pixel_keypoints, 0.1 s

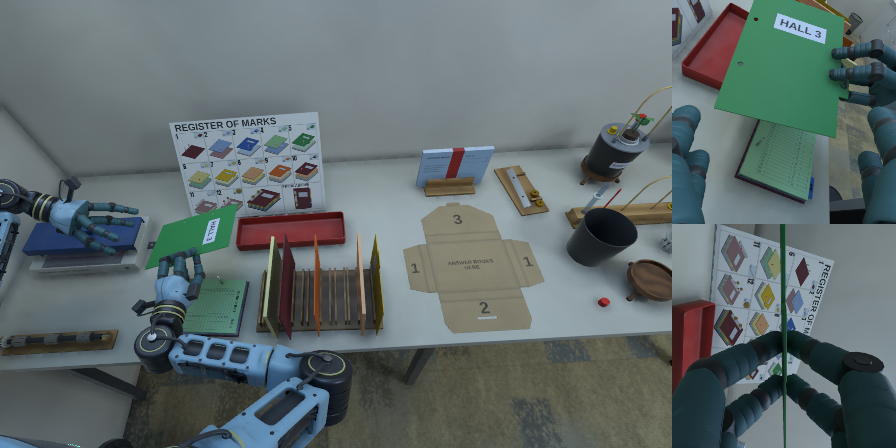R -334 73 810, -7 -69 72, -30 -67 -68, 0, tips 18 -5 130, 19 6 130, -19 6 130, -19 -5 130. L -495 14 836, 89 32 34, 17 46 -87, 112, tips 19 66 131, 19 -66 131, -19 -66 131, -19 66 131. Base. Camera 909, -3 -58 -81

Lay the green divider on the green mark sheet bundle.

R331666528349595519345588518t500529479i500458462m500460464r500539464 L227482500 B500500500
